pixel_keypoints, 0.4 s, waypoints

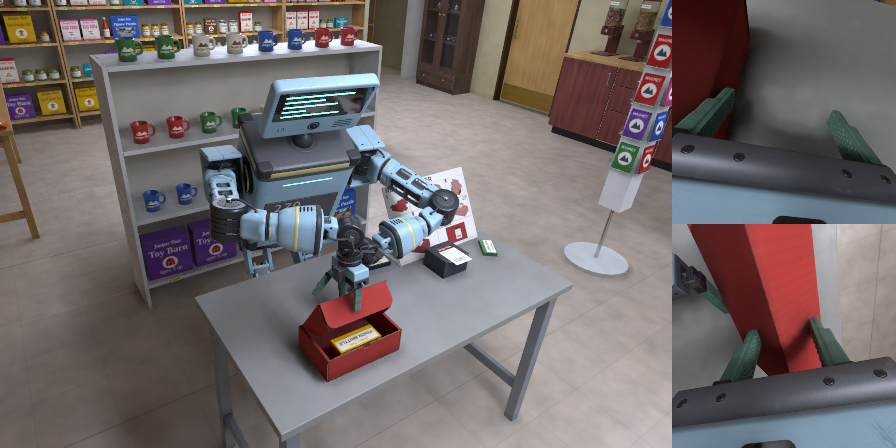R 37 209 1312, 1 91 42, 53 35 -77, 58. L -33 244 1498, -63 77 1, -52 -43 74, 109. Base. Camera 1014, 4 -87 -49

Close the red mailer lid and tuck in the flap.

R518579496506619505523646503 L513571500479597502500635498 B500500500
